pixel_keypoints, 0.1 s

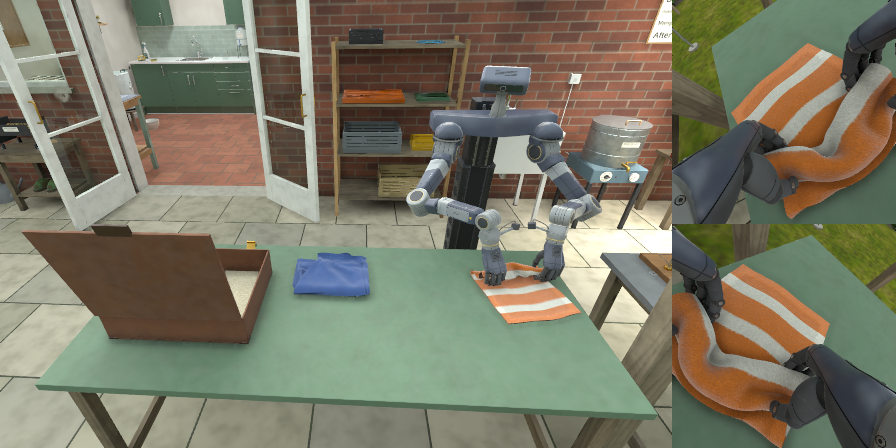R 599 195 1397, 9 60 79, 20 77 -61, 34, tips 15 22 124, 21 71 125, 4 72 125, -13 72 122, -28 74 109. L 773 184 1410, -12 61 78, 4 -78 62, 34, tips 15 -22 125, 21 -71 126, 4 -71 126, -13 -72 122, -28 -74 109. Base. Camera 1744, -2 -85 -52

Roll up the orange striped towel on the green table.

R662546503651566501660586492t501499500i500502500m500502500r500502500l500502500 L715541503696561500702582491t500502500i500498500m500498500r500498500l500499500
